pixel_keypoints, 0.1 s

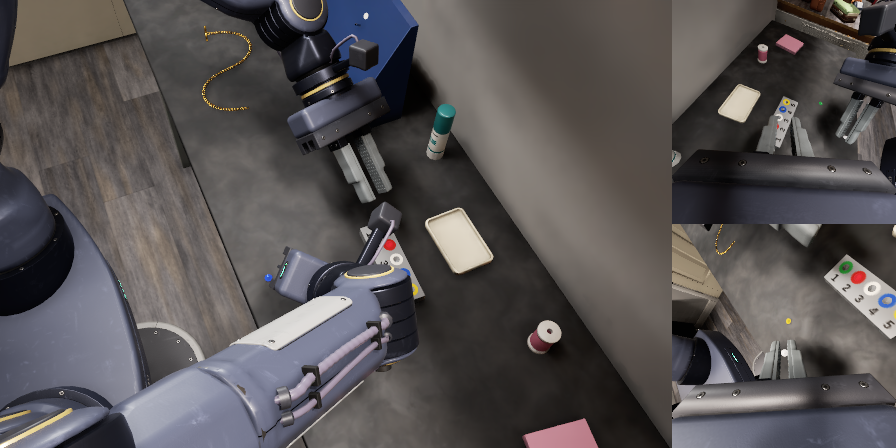R -37 60 731, -32 -7 95, 86 40 32, 9. L 46 -44 746, 44 88 18, -76 47 -46, 17. Camera 721, 4 -51 -86

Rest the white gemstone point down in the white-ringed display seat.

R530602494477552487493566489 L468290519511423484533405489
